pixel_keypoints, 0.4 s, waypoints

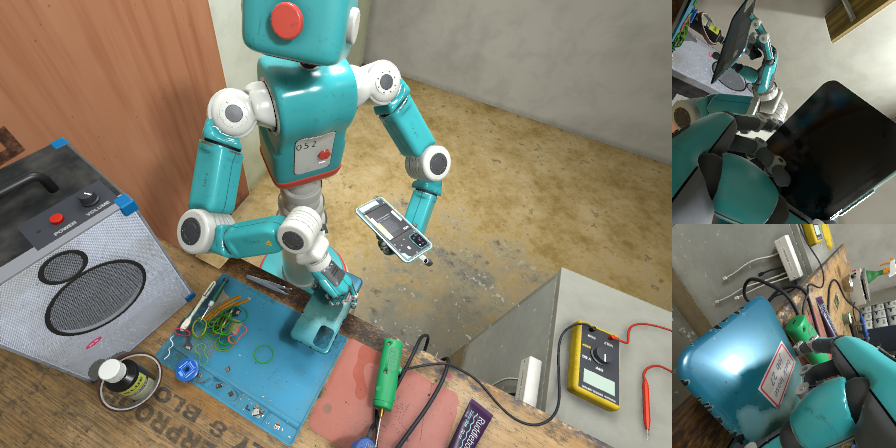R -4 136 635, -15 71 69, 89 40 -22, 49, tips 9 -9 79, 11 70 80, 4 29 43, -7 27 39, -14 27 35. L 124 20 676, 9 -52 -85, 84 -41 35, 49, tips 10 10 79, 14 -72 81, 4 -25 69, -7 -25 69, -17 -62 71. Camera 651, 7 -58 -81

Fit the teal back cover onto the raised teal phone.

R511495455490567447519568473t501506501i500490502m500500500r500500500l500500500 L548553500571505496551522503t500498501i500504501m500500500r500499501l500500499
